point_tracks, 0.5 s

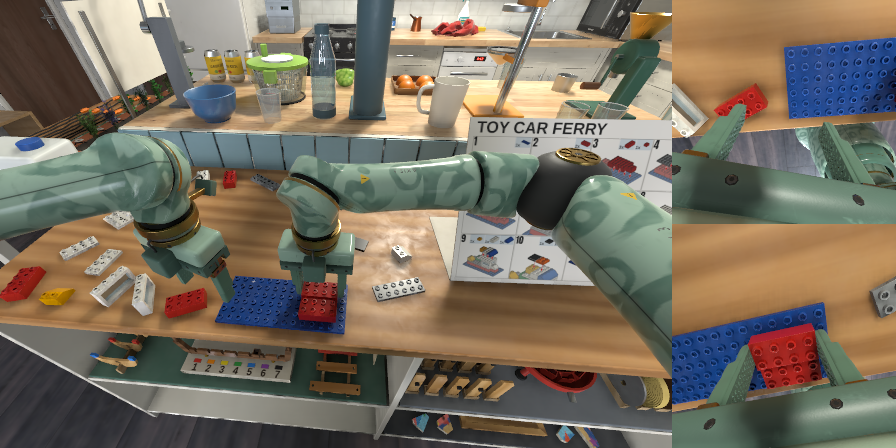R -28 114 474, 0 74 67, 100 6 -7, 62. L -211 97 430, 0 74 68, 92 27 -29, 77. Base. Head -11 42. Camera 437, 0 -74 -67
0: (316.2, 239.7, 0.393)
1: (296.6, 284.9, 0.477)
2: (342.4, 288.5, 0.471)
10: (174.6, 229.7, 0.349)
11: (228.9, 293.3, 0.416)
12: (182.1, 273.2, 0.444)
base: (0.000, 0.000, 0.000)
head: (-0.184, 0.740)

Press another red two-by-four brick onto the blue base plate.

0: (315.9, 241.7, 0.393)
1: (299.0, 286.7, 0.476)
2: (339.4, 290.0, 0.471)
